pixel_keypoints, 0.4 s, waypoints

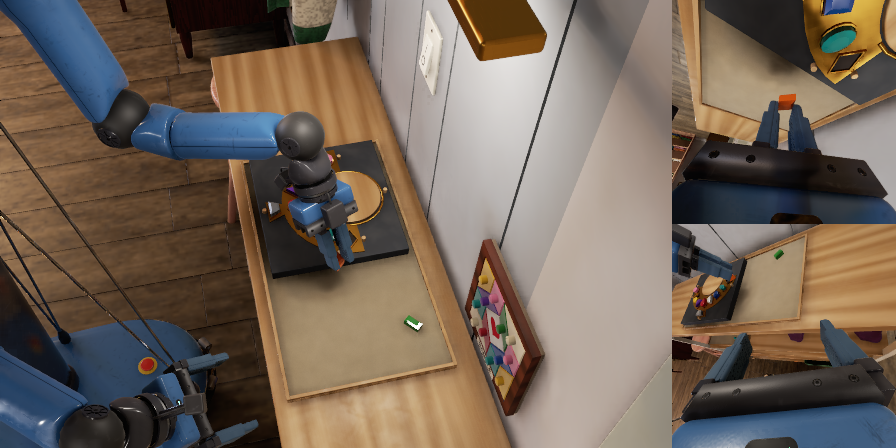R -149 242 1060, 64 -6 77, 44 85 -29, 94. L 5 55 1232, 27 84 47, 82 -46 34, 18. Base. Camera 1981, 0 -60 -80

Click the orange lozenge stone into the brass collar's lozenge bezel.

R327784500 L496416544519503539510511544 B500500500
